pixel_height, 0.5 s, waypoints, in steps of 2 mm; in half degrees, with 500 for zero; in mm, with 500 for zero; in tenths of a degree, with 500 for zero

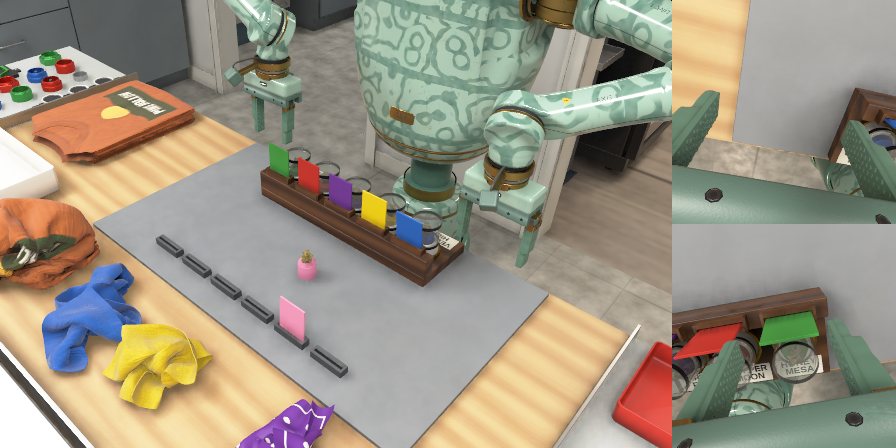R -116 606 1090, -3 100 -4, -77 0 63, 66. L 253 604 741, 0 100 0, -74 0 67, 95. Base. Camera 1646, 1 61 79, 100 -2 0

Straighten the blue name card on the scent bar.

R229111520504504497515 L491242521500500500500 B500500500
